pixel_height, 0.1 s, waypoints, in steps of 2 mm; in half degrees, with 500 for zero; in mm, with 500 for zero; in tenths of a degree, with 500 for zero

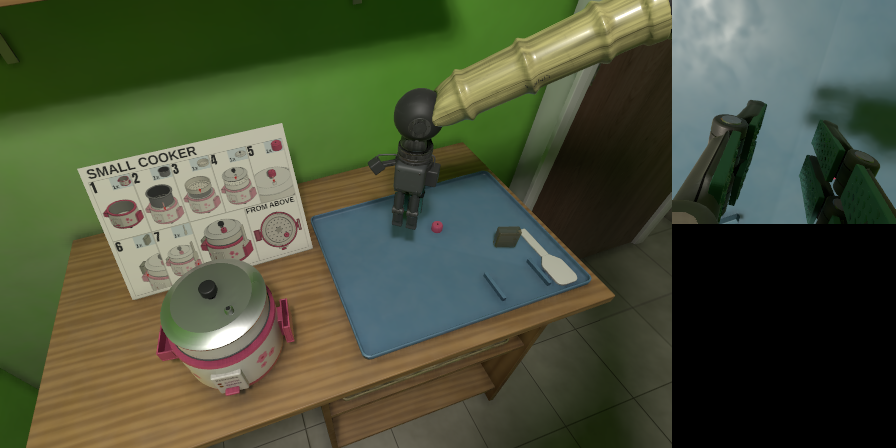R 120 573 566, -1 100 -1, 36 1 93, 39. Base. Camera 1531, -4 73 68, 100 6 0

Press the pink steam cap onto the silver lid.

R427213460500498500500 B500500500
